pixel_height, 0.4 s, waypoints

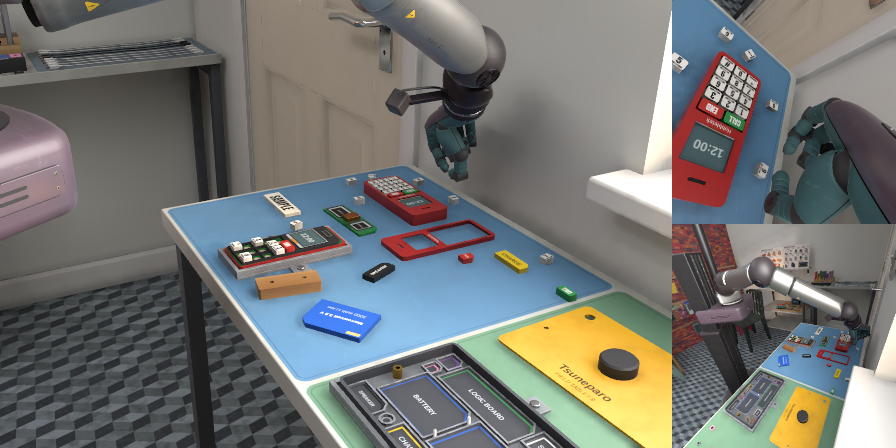R 172 407 1063, 21 98 6, -26 0 97, 9, tips 18 30 106, 18 64 108, 7 44 74, -10 40 66, -21 39 60. Base. Camera 450, 0 41 91, 100 0 0

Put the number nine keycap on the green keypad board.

R456199003500500499499t500500500m500500500r500500500l500500500 B500500500
